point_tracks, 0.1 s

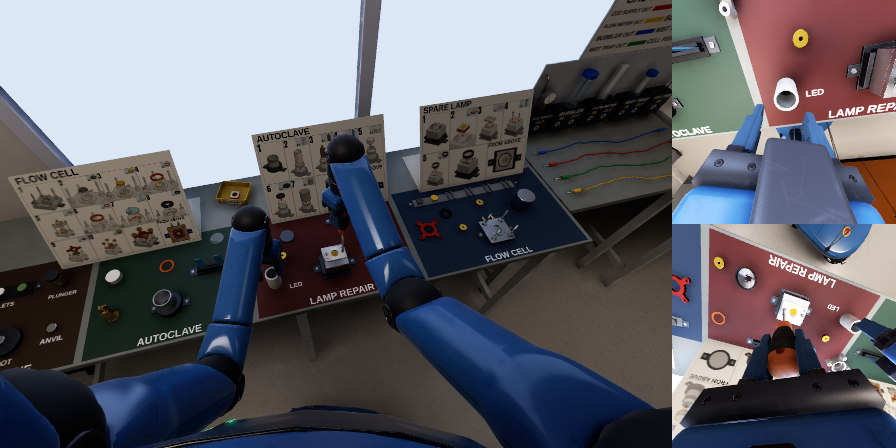R 18 -13 828, 0 58 82, -73 56 -39, 32. L -187 123 886, -1 57 82, 99 9 -5, 56. Base. Camera 910, 0 -57 -82
0: (342.9, 186.5, 0.729)
1: (349.2, 212.3, 0.838)
2: (334.6, 223.4, 0.818)
10: (258.5, 245.4, 0.788)
11: (280.3, 269.1, 0.884)
12: (253.2, 266.6, 0.888)
base: (0.000, 0.000, 0.000)

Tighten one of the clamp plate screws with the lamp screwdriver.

0: (343.8, 187.3, 0.732)
1: (346.5, 217.7, 0.832)
2: (338.9, 219.1, 0.829)
10: (258.5, 245.2, 0.788)
11: (280.3, 269.0, 0.885)
12: (253.2, 266.4, 0.889)
